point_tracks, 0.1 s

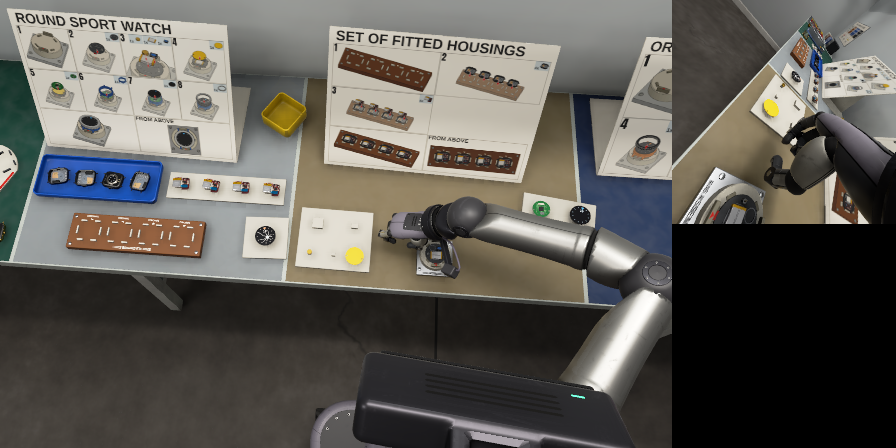R 129 39 1183, 2 37 93, -96 -26 12, 11, tips 14 23 90, 15 56 92, 6 37 62, -8 34 55. Base. Camera 1165, -1 -36 -93
0: (406.1, 220.0, 1.072)
1: (408.2, 244.8, 1.181)
2: (393.0, 240.6, 1.185)
3: (0.014, 0.023, 0.090)
4: (0.015, 0.056, 0.092)
5: (0.006, 0.037, 0.062)
6: (-0.008, 0.034, 0.055)
base: (0.000, 0.000, 0.000)

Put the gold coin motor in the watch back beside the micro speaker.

0: (365.7, 220.2, 1.071)
1: (370.3, 246.2, 1.180)
2: (356.4, 239.7, 1.185)
3: (0.014, 0.023, 0.091)
4: (0.015, 0.056, 0.091)
